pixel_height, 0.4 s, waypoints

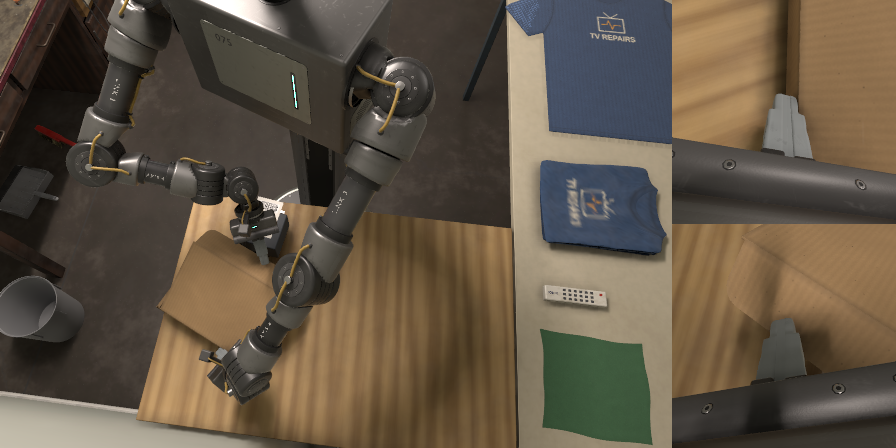R -176 1141 380, 18 77 -61, -96 0 -29, 0. L -283 1231 157, -48 79 38, 63 1 77, 0. Base. Camera 1295, 1 92 39, 100 -1 0

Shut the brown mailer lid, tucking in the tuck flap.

R259266141497509499500 L221352063500500500500 B500500500
